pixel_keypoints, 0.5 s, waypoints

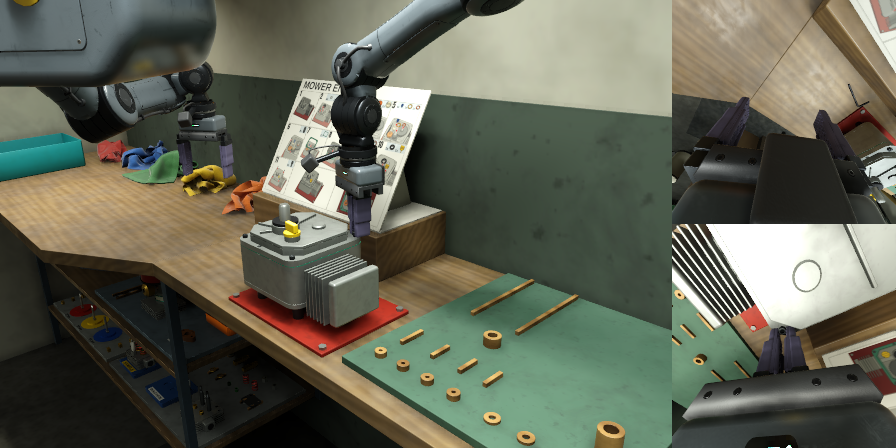R 44 8 1072, 4 94 34, -42 -29 86, 9. L -291 -121 1325, 4 94 34, 94 8 -34, 94. Base. Camera 521, -4 -94 -34

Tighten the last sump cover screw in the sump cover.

R521412492516512490528502494 L365340500 B500500500
